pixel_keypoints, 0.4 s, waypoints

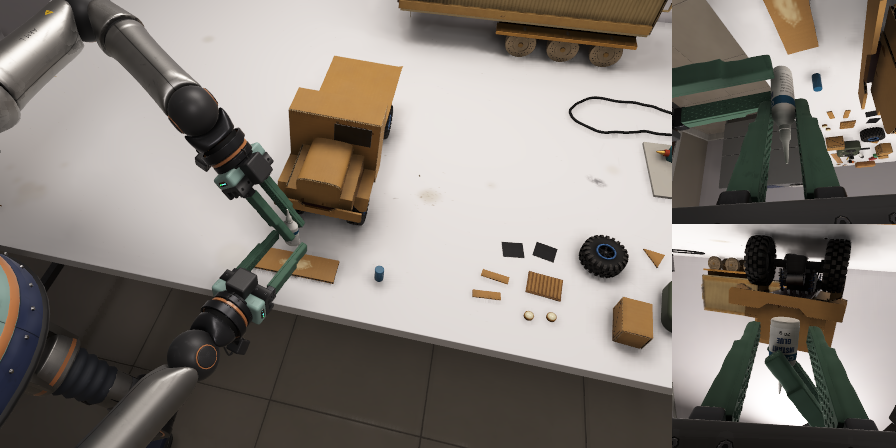R -80 33 823, 48 -62 62, -88 -37 30, 42. L -70 5 810, 56 71 44, 47 -70 53, 19. Camera 779, -2 -60 -80

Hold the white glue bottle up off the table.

R413596514470529514441509511 L407418500460492498449514502
